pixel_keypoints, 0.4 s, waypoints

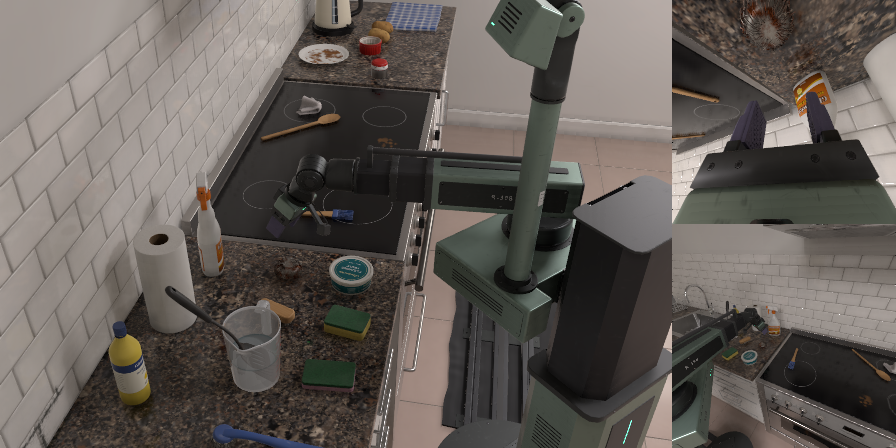R -131 0 1794, -42 63 65, -52 43 -74, 52. Base. Camera 1206, -1 -81 -59

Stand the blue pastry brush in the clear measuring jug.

R460430530461481523433481537 B500500500
